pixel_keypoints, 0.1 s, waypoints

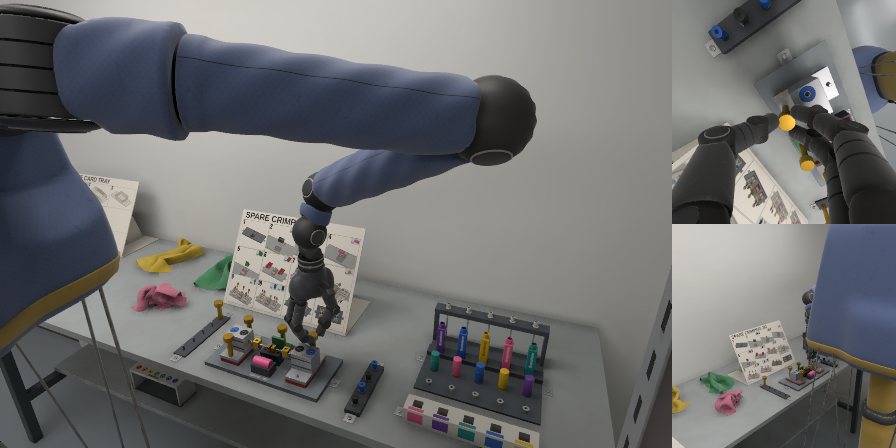R -54 262 1061, 2 92 38, -85 21 -48, 12, tips 0 -17 175, 15 17 177, -15 17 177. Base. Camera 1543, -3 -92 -38

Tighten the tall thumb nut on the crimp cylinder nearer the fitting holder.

R475595498481659490473659506t500516493i500487495m500487495 B500500500
